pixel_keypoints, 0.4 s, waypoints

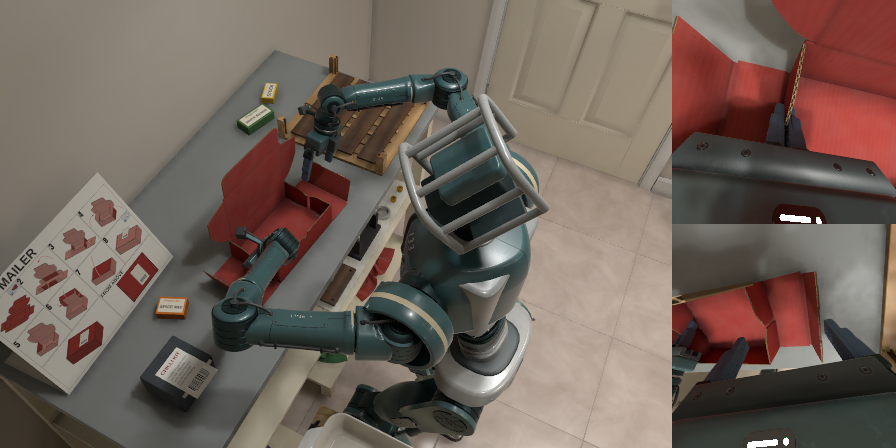R -50 -156 1700, -18 73 65, 51 -50 70, 106. L -221 100 1623, -48 26 84, 55 -66 51, 3. Base. Camera 1365, 0 -61 -79

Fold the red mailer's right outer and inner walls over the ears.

R488373520468444512494415518 L432544505416557503413563506 B500500500
